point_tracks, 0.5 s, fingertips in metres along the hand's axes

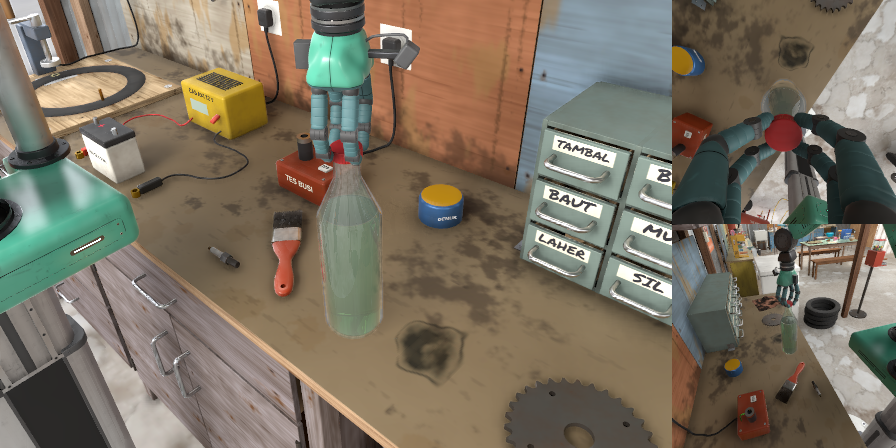R 11 -97 712, 6 81 58, -24 58 -78, 21, tips 20 -18 145, 18 19 146, -18 16 145, -18 -18 145. Camera 643, -6 -81 -58
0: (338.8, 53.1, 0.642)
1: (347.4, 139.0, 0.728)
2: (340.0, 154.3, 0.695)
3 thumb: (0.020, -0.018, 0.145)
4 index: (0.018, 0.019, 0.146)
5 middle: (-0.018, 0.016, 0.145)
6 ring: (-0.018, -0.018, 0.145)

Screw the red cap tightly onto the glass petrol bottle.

0: (339.2, 77.0, 0.657)
1: (346.8, 161.3, 0.737)
2: (340.4, 170.9, 0.717)
3 thumb: (0.018, 0.007, 0.133)
4 index: (0.018, -0.017, 0.126)
5 middle: (-0.018, -0.019, 0.126)
6 ring: (-0.018, 0.017, 0.126)
